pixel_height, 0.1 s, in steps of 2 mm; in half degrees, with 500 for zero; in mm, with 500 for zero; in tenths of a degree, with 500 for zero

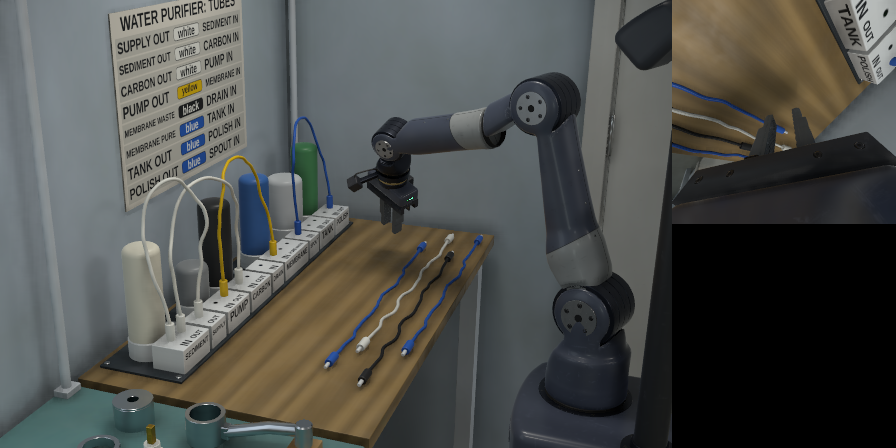R 115 646 1805, 2 92 40, -60 -31 74, 26. Base. Camera 1526, 0 34 94, 100 0 0

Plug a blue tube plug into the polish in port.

R404228433511479473500 B500500500
